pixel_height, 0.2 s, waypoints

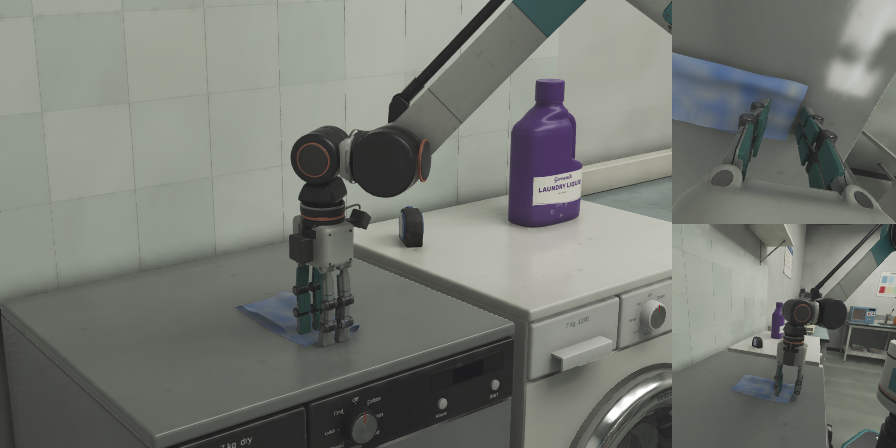R -26 531 1344, -1 100 2, 57 2 -82, 45. Camera 552, 0 27 96, 100 1 0

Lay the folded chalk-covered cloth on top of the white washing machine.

R319326015500500500487
